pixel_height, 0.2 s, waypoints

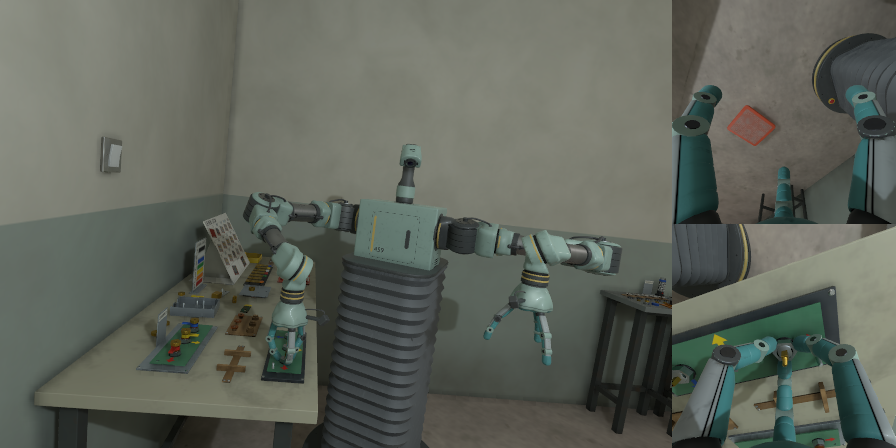R -78 457 920, 0 100 1, -69 1 -73, 22, tips 0 -18 147, 18 10 147, -16 10 147. L 503 338 881, 0 100 0, -93 0 37, 142, tips 0 82 147, 71 -41 147, -71 -41 147. Base. Camera 488, 1 11 99, 99 -11 0

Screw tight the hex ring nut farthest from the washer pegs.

R285356030500616501481t500530480i464480472m534478470 L522342150 B500500500
